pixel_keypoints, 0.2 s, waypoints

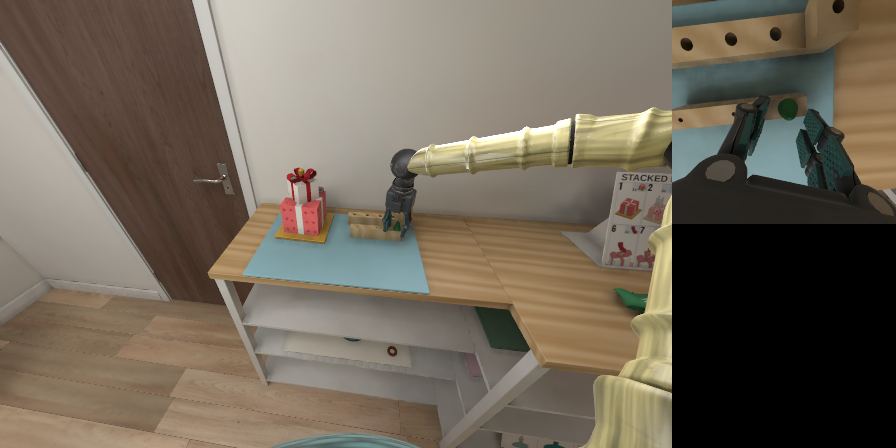R 208 10 794, 4 77 64, 86 29 -41, 47. Camera 544, 0 -81 -58

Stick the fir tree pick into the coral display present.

R563459500553500493564505507
